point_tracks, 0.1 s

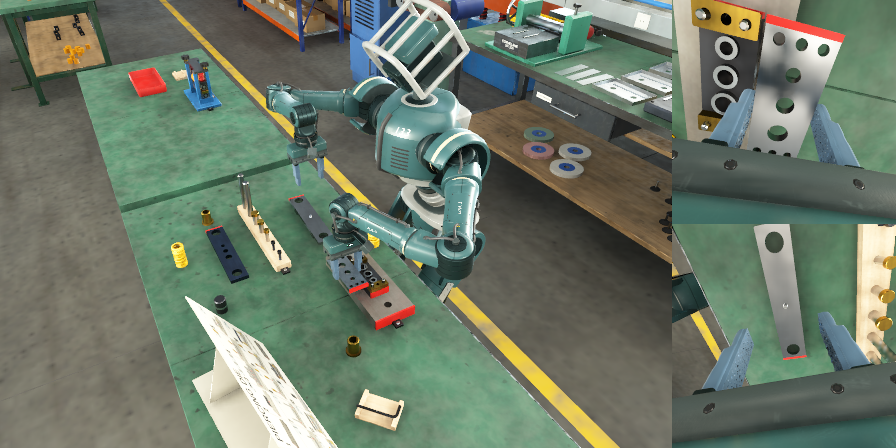R -81 -143 1625, 5 79 61, -89 32 -34, 66. L 29 126 1438, 4 80 60, -89 30 -34, 56. Base. Camera 1067, -4 -79 -61
0: (305.3, 142.0, 1.552)
1: (321.1, 172.5, 1.639)
2: (295.9, 180.5, 1.610)
10: (344.5, 234.8, 1.366)
11: (333.4, 274.0, 1.425)
12: (358.0, 264.7, 1.451)
base: (0.000, 0.000, 0.000)

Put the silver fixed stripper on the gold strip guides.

0: (305.5, 141.8, 1.552)
1: (321.3, 172.4, 1.639)
2: (296.1, 180.4, 1.610)
10: (357.0, 230.5, 1.378)
11: (347.1, 269.0, 1.439)
12: (368.1, 261.0, 1.462)
